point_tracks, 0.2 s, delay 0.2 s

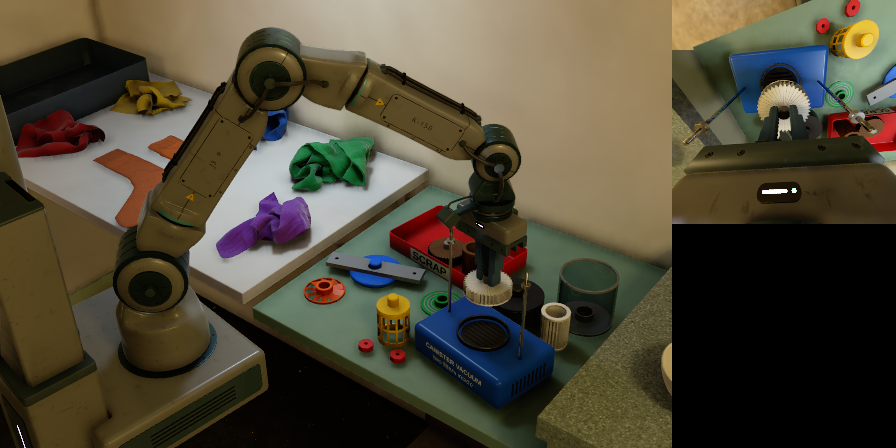R 248 83 1396, 6 84 54, -60 -40 69, 15. Base. Camera 1792, -5 -84 -54
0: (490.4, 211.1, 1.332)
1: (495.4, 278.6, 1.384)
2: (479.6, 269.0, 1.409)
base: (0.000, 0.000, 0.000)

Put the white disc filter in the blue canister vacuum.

0: (486.5, 248.1, 1.356)
1: (490.5, 312.4, 1.410)
2: (477.3, 303.9, 1.431)
